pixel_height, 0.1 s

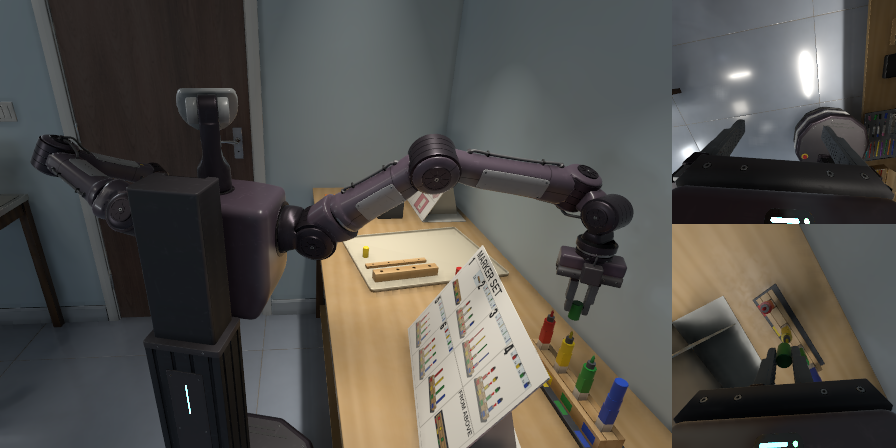R 511 498 714, 0 100 0, 91 0 -41, 21. L -574 703 1275, 0 100 0, 99 0 -17, 110. Base. Camera 706, 1 41 91, 100 -2 0

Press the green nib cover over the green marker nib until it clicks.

R592318212500503500491 L165252003
